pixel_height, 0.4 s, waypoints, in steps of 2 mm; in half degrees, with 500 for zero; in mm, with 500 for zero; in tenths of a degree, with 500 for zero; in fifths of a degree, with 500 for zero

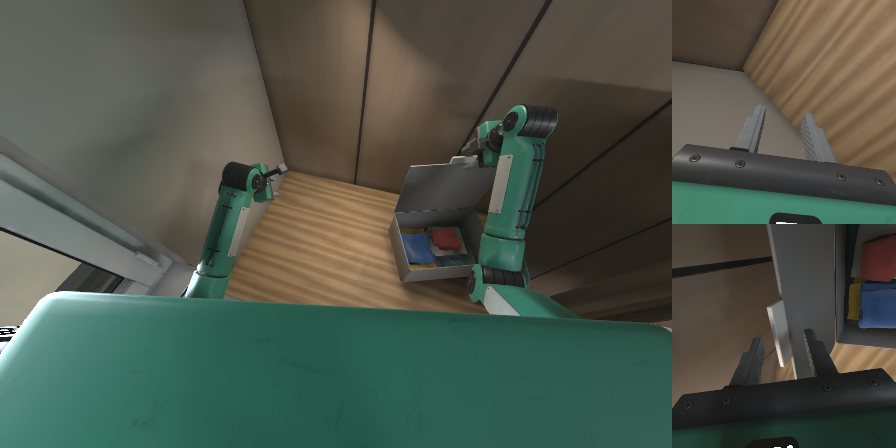R 408 481 539, -4 88 47, 8 47 -88, 46. L -220 596 523, 11 82 57, 19 54 -82, 42. Base. Head 3 58. Camera 1702, 0 85 53, 100 0 0

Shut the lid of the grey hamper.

R461161598500500500489 L272186553 E499500
